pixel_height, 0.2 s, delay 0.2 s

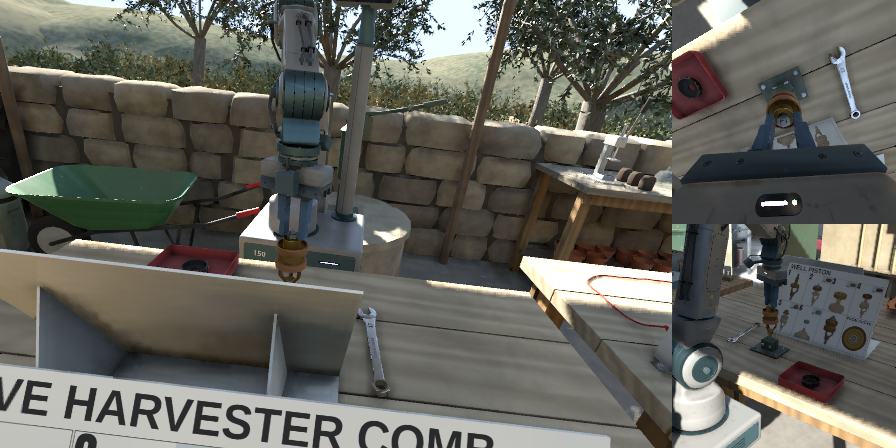R -48 257 560, 0 100 -1, 93 0 -36, 26. Base. Camera 442, 4 39 92, 99 -10 0

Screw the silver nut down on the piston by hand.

R292229186500500500474 B500500500
